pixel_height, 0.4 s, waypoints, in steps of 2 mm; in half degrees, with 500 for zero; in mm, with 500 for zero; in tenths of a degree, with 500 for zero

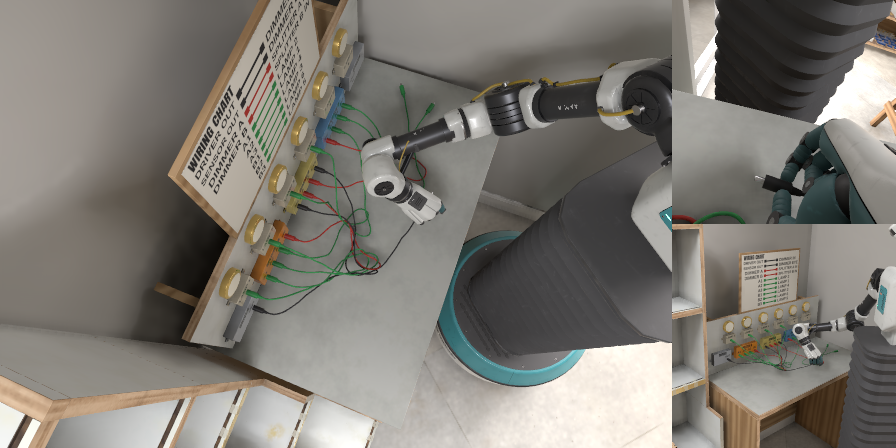R 162 1174 403, 15 95 27, 81 4 -59, 1, tips 18 35 106, 19 57 108, 6 45 63, -10 43 56, -22 42 51. Base. Camera 1985, -6 96 29, 100 6 0

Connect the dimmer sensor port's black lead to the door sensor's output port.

R421161418501447515499t501505498i501495498m500500500r500501500l500500500
